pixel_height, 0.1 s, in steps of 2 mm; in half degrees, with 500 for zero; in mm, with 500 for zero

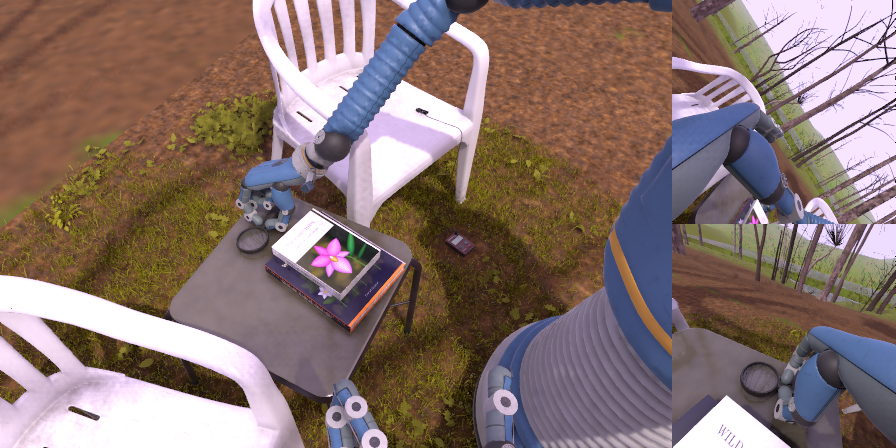R -191 1023 814, -15 96 -24, -90 -4 42, 0, tips 29 56 177, 33 89 180, 11 73 102, -19 69 90. L 99 576 209, -12 -6 99, 99 3 12, 154, tips 26 17 196, 37 -167 199, 7 -168 200, -22 -169 194. Camera 1483, 0 78 62, 100 0 0

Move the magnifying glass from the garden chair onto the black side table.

R263224228500500500501t501508497i501492496m500500500r500500500 L423392453500500500500
